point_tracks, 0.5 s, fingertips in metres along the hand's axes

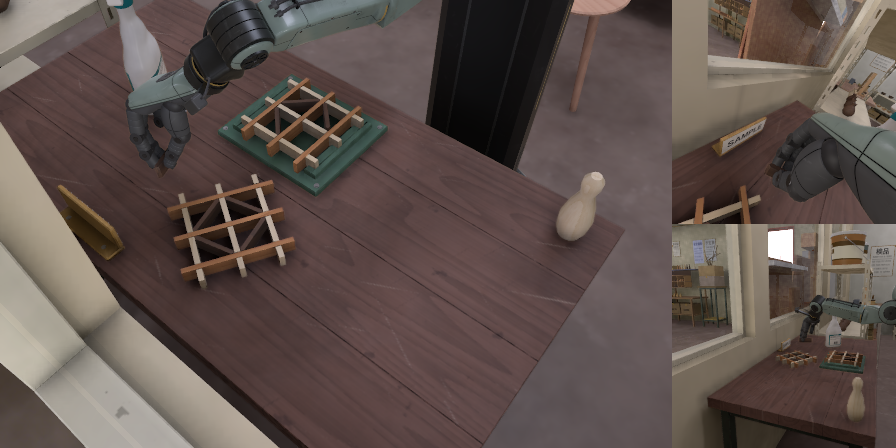R -273 -107 934, -12 73 67, -93 -33 19, 3, tips 20 45 148, 31 66 150, 10 67 149, -14 49 72. Base. Camera 777, -2 -59 -80
0: (156.1, 88.1, 0.853)
1: (168.6, 157.5, 0.932)
2: (156.1, 153.1, 0.936)
3 thumb: (0.020, 0.045, 0.148)
4 index: (0.031, 0.066, 0.150)
5 middle: (0.010, 0.067, 0.149)
6 ring: (-0.014, 0.049, 0.072)
base: (0.000, 0.000, 0.000)

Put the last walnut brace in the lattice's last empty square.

0: (176.3, 72.7, 0.858)
1: (193.0, 143.2, 0.935)
2: (180.3, 142.8, 0.935)
3 thumb: (0.023, 0.075, 0.135)
4 index: (0.027, 0.050, 0.143)
5 middle: (0.007, 0.051, 0.142)
6 ring: (-0.014, 0.051, 0.068)
